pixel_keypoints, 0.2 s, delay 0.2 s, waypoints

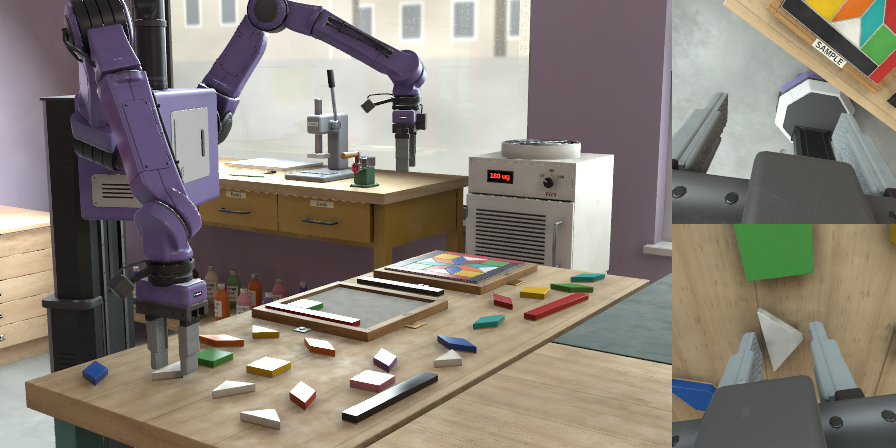R -236 201 1323, 1 98 17, 87 8 -49, 44. L 159 -137 2065, 1 99 17, -22 17 -96, 94. Base. Camera 445, -1 -99 -17

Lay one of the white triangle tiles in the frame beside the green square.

R336591501322705501356716501 L569330500 B500500501
